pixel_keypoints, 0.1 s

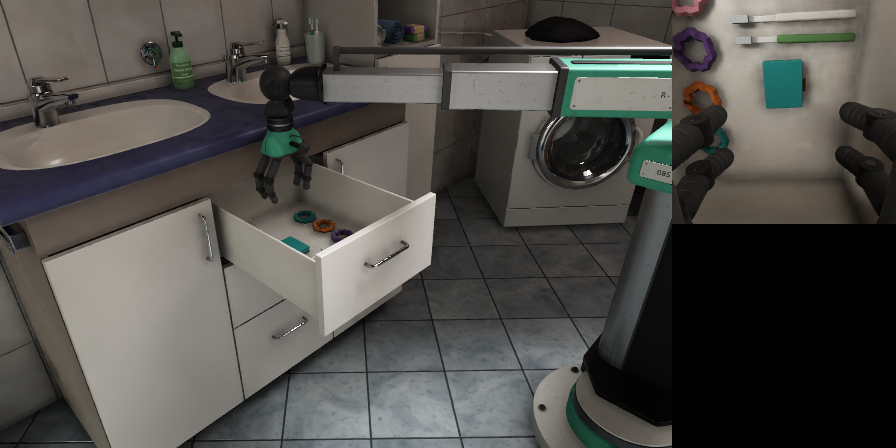R -118 -83 1195, 3 87 49, -71 37 -60, 80, tips 18 -48 146, 18 48 146, -18 48 146, -18 -48 146. Camera 688, -3 -87 -49

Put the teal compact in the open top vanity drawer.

done
